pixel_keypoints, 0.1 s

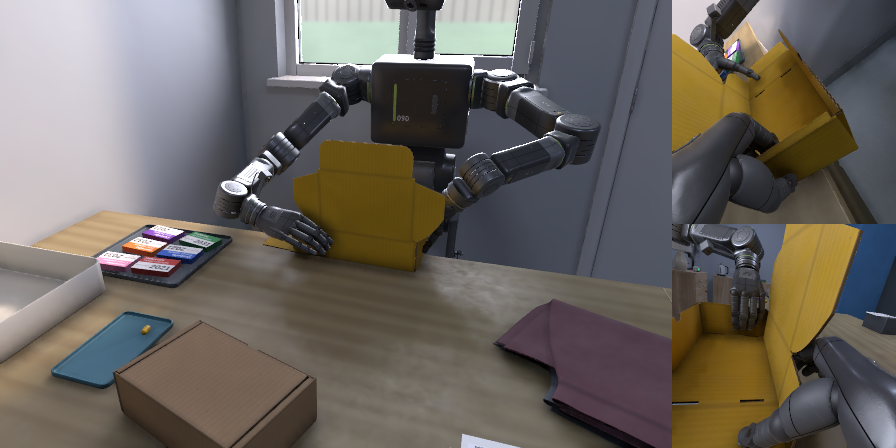R -53 47 1129, 64 65 40, 61 -12 -78, 88, tips 34 -3 124, 21 100 126, 4 100 125, -12 100 122, -28 100 105. L 195 54 1103, -5 91 41, 95 17 -27, 4, tips 15 -37 123, 20 -55 125, 5 -57 123, -12 -59 120, -28 -59 109. Base. Camera 1321, 0 -92 -40

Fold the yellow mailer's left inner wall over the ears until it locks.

R442484508463538509491531504t480486496i501499500m500499500r500500500l500500499 L588467504587540504580538502t503471486i500522489m500506497r500501500l501503499 B500500500
